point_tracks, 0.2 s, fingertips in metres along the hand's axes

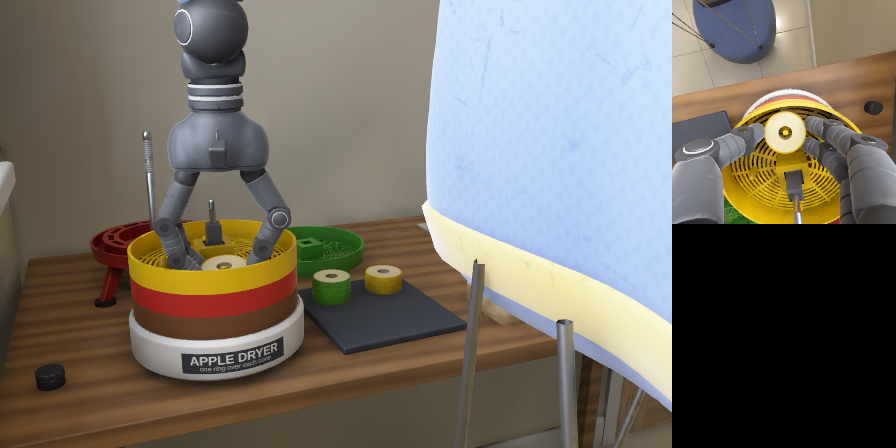R -131 42 766, 0 96 29, -99 3 -10, 49, tips 0 -36 176, 15 36 178, -15 35 178. Base. Camera 400, 0 -96 -28
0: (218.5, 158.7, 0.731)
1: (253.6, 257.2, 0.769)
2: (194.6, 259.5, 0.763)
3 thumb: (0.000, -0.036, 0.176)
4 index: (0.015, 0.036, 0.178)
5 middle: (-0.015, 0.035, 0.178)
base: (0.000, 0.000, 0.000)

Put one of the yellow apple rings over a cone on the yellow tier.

0: (218.7, 158.5, 0.731)
1: (252.9, 257.1, 0.769)
2: (195.6, 259.4, 0.762)
3 thumb: (0.000, -0.036, 0.175)
4 index: (0.015, 0.035, 0.178)
5 middle: (-0.015, 0.033, 0.177)
